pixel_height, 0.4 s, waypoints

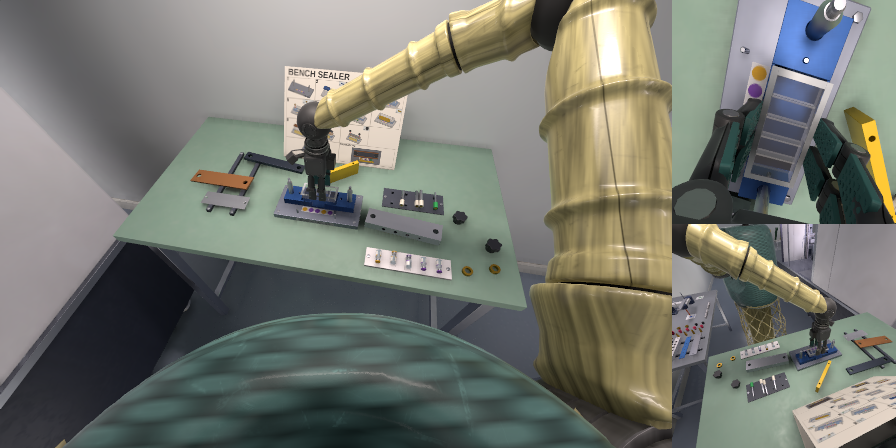R -50 615 585, 0 100 0, 19 0 98, 51. Base. Head -3 54. Camera 694, 0 81 59, 100 0 0

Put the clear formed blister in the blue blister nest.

R319189069500499500493 B500500500 E501499
